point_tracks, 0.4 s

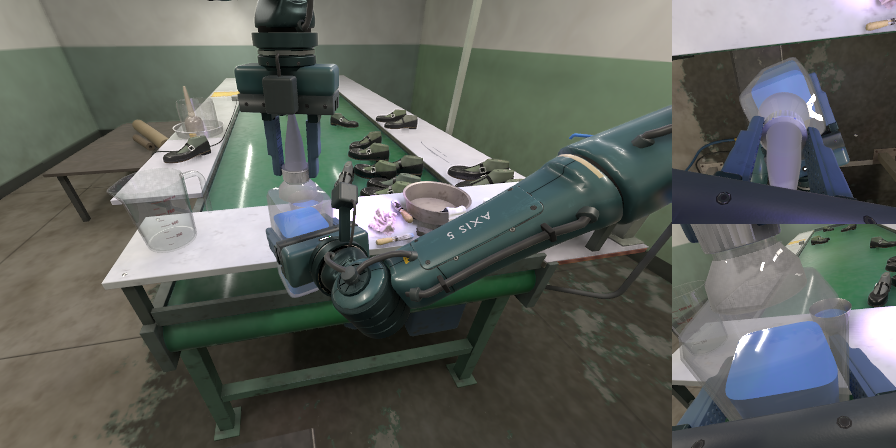R -58 7 453, -44 -31 84, 89 -25 37, 82. L -54 -79 387, 0 83 56, 99 8 -11, 38. Camera 375, 0 -83 -56
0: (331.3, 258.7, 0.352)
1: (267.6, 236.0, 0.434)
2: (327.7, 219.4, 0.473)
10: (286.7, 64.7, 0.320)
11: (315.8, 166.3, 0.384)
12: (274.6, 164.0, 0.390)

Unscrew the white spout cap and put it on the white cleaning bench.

0: (331.5, 258.3, 0.351)
1: (269.4, 234.8, 0.434)
2: (326.1, 219.3, 0.470)
10: (286.9, 63.7, 0.318)
11: (310.5, 160.1, 0.399)
12: (278.3, 169.7, 0.372)
